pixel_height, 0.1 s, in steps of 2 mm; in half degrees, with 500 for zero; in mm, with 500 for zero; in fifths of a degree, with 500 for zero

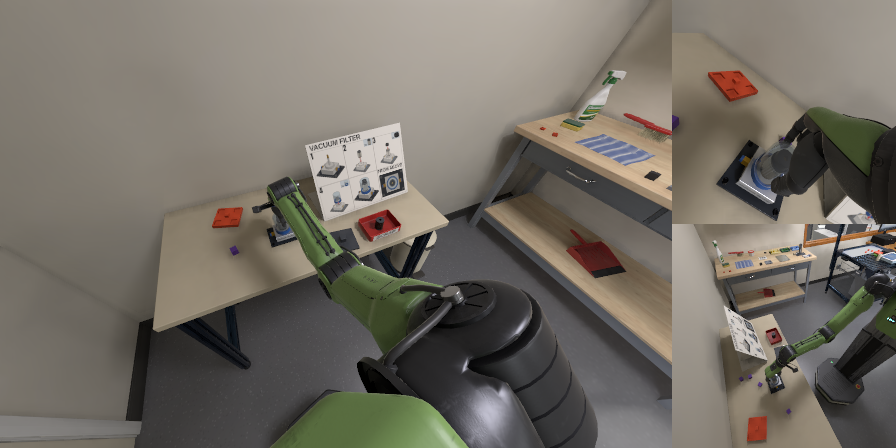R -203 602 572, 0 100 0, -42 0 91, 32, tips 10 14 124, 17 77 125, 6 44 70, -10 41 62. Head -38 48. Camera 1544, 0 74 67, 100 0 0

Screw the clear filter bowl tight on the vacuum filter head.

R279216471500501500485t504509499i499493499m500500500r500500500 E501500
